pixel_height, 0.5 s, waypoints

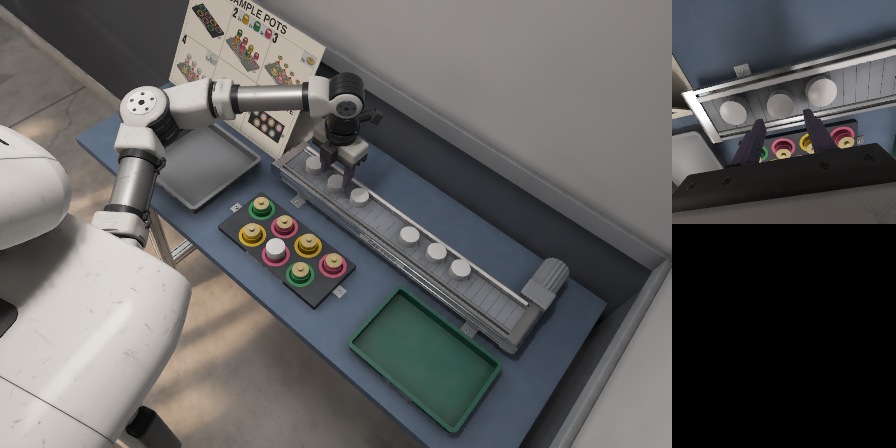R 68 885 742, -1 100 -1, 75 0 -66, 52. Base. Camera 1004, 6 82 57, 100 -8 0

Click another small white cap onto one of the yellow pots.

R337172115501500500500
